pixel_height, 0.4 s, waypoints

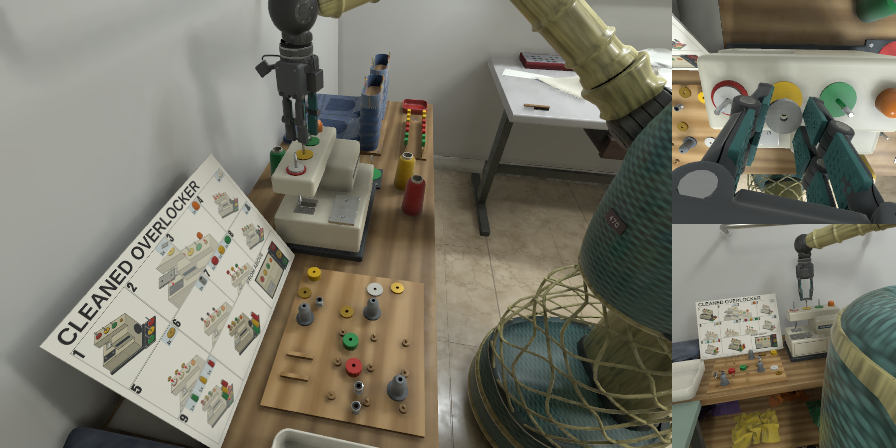R -74 362 719, 0 100 0, 45 0 89, 31. Base. Camera 617, 0 66 75, 100 0 0

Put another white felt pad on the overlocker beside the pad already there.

R302137234500500500497 B500500500
